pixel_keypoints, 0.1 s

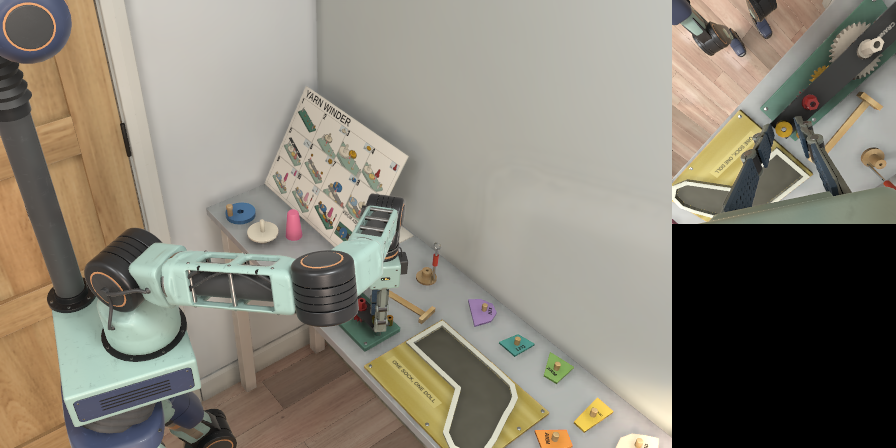R 91 194 1507, 0 77 64, -11 -63 77, 38. Base. Camera 1176, 0 -77 -63

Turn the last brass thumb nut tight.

R544573500542644505540624495
